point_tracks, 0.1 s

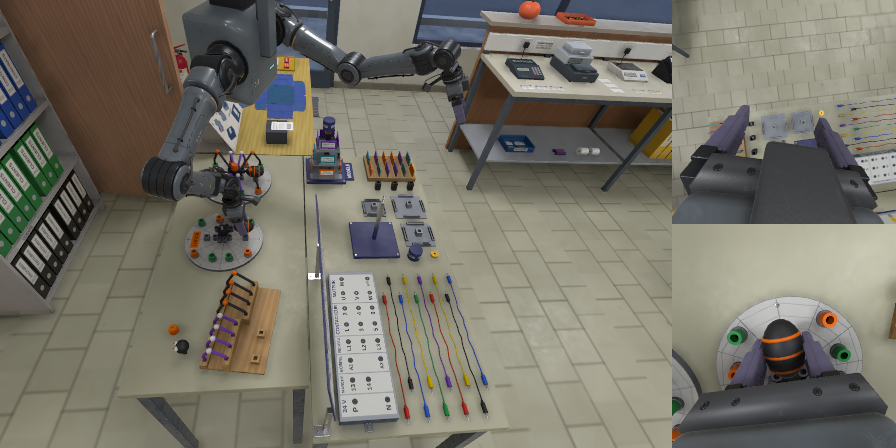R -356 12 1389, 12 71 69, 8 69 -72, 50. L 437 -395 1259, 42 66 62, -21 74 -64, 94. Base. Camera 1133, 8 -68 -73
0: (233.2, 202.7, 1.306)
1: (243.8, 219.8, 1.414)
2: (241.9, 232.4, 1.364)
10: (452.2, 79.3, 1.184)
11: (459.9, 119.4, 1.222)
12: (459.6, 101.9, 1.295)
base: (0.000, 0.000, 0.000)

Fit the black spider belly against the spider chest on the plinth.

0: (233.3, 203.5, 1.309)
1: (243.7, 221.4, 1.414)
2: (242.2, 232.2, 1.371)
